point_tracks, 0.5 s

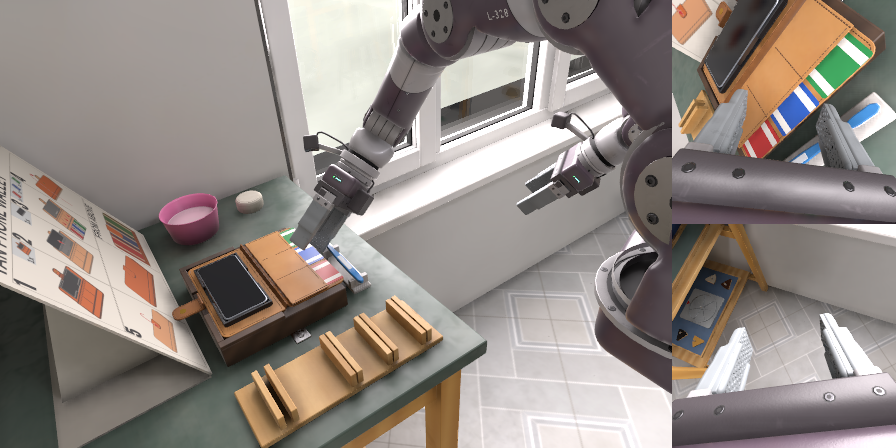R 380 -55 911, -52 45 73, 49 -55 68, 69. L -41 27 752, -55 83 11, 33 10 94, 70. Base. Camera 499, -12 -82 -56
0: (585.6, 161.4, 0.823)
1: (524.9, 206.6, 0.880)
2: (534.1, 183.5, 0.941)
10: (350.7, 176.9, 0.739)
11: (319.9, 241.2, 0.795)
12: (298.6, 237.8, 0.710)
base: (0.000, 0.000, 0.000)

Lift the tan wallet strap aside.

0: (584.6, 161.4, 0.823)
1: (524.0, 206.9, 0.880)
2: (533.3, 183.6, 0.941)
10: (335.1, 152.5, 0.699)
11: (302.5, 220.6, 0.756)
12: (277.7, 215.0, 0.671)
